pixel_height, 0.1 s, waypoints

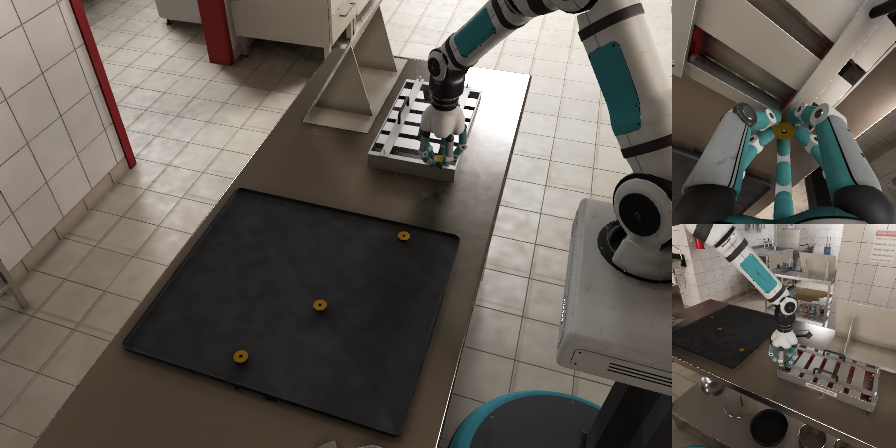R 212 872 1129, 0 100 0, 76 0 -65, 24, tips 0 -20 146, 19 -7 146, 11 16 146, -12 16 146, -19 -6 146. Base. Camera 933, -3 69 72, 100 4 0

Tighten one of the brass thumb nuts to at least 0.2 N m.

R438157061500429500503t500498500i502499500m500501500r499502500l498499500 B500500500
